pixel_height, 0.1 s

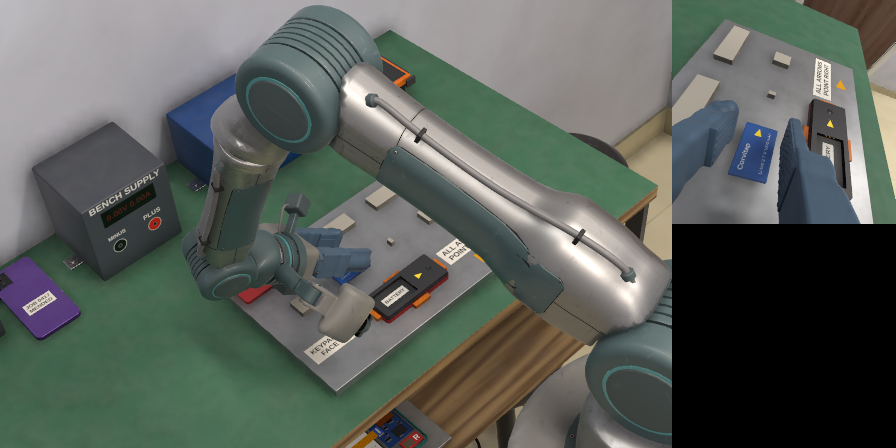R -66 1116 1034, 63 59 50, 66 -7 -75, 41. Camera 1173, -6 71 70, 100 9 0

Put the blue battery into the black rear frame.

R358261049
